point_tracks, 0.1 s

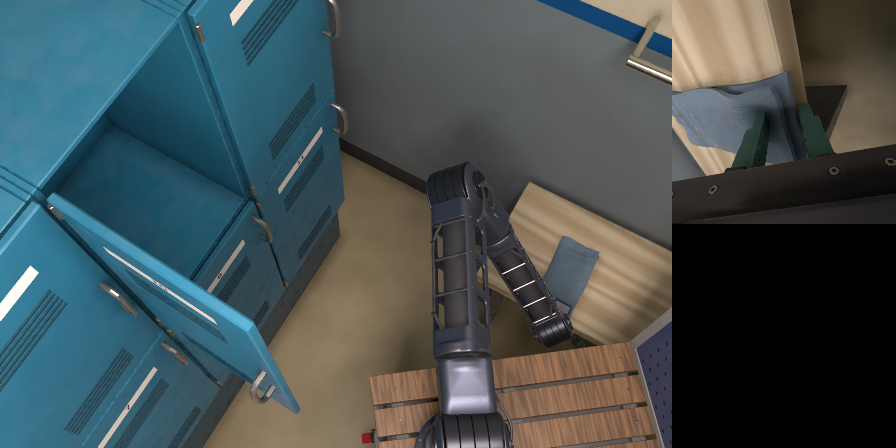R 615 252 2143, 30 -5 95, -43 88 18, 33. Camera 2565, -5 -39 -92
0: (553.1, 320.3, 2.028)
1: (558.7, 304.9, 2.138)
2: (549.6, 321.1, 2.147)

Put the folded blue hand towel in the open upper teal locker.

0: (550.8, 323.4, 2.031)
1: (556.6, 307.9, 2.140)
2: (549.1, 321.4, 2.149)
